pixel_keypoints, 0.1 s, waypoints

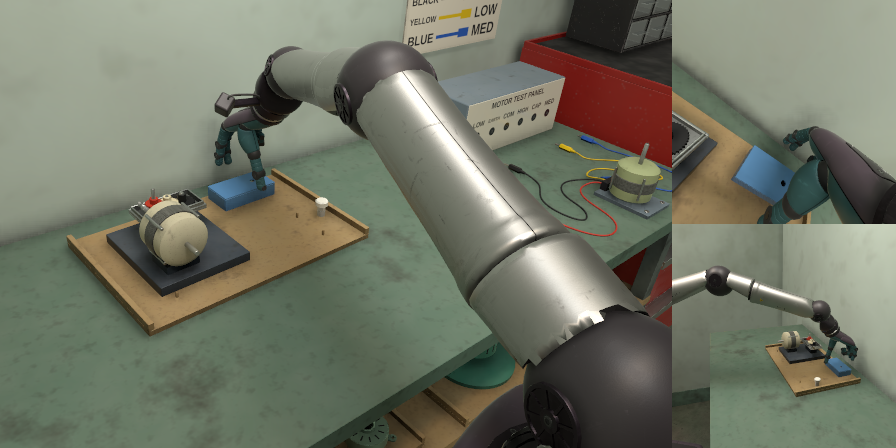R -165 -93 1123, -6 85 53, -66 -43 61, 96, tips 15 -12 123, 24 105 124, 6 103 125, -10 40 66, -21 39 59. Camera 585, 6 -85 -53

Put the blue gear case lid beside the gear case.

R404323501425438501387401501t500500500i499500500m501503500r500500500l500500500
